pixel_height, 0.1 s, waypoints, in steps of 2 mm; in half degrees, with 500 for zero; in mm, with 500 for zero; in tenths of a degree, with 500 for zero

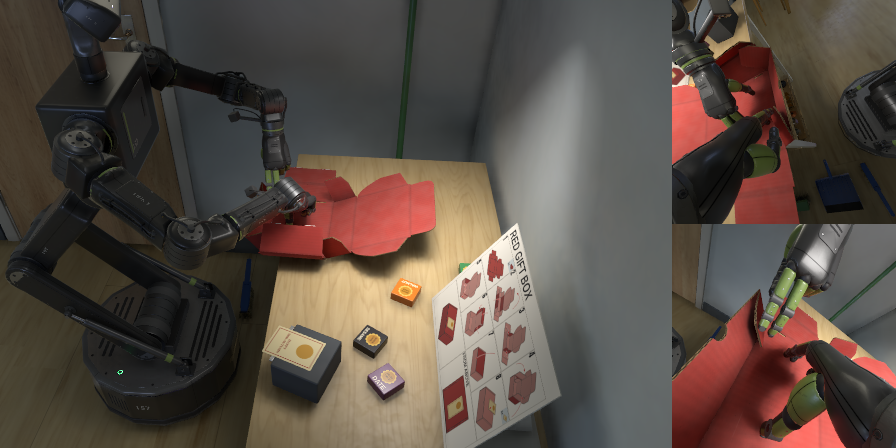R -93 1093 1217, 1 100 3, 18 -3 98, 96, tips 15 -11 122, 24 106 124, 6 107 125, -10 40 66, -21 39 60. L -171 1043 1365, -7 95 31, -18 -31 93, 42, tips 26 -84 89, 26 -142 99, 4 -139 114, -10 -38 59, -21 -38 55. Base. Camera 1888, 1 67 74, 100 -2 0

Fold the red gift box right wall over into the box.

R293226390497500502500t501503500i500500500m499498502r500500500l501500499 L270174422500500500499t500500499i501500500m499501501r500500500l500500500 B500500500
